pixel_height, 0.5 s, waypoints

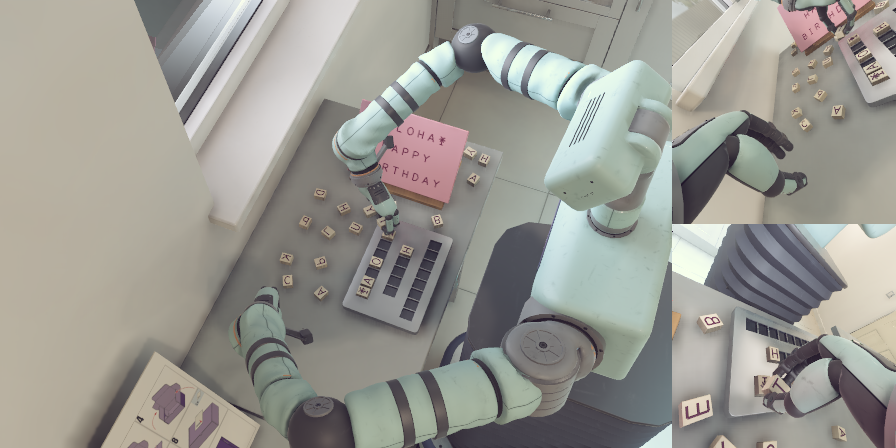R 26 1344 755, 0 100 -1, 47 -1 -88, 17, tips 12 23 105, 18 53 105, 3 53 105. L -191 1286 523, 0 100 0, 12 0 -99, 29, tips 13 -19 105, 18 -60 106, 3 -60 105. Base. Camera 1403, -5 87 49, 100 6 0

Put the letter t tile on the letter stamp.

R400238058501395500485t500504499i500498499m500499500 L274316117t500500500i500500500m500499500 B500500500
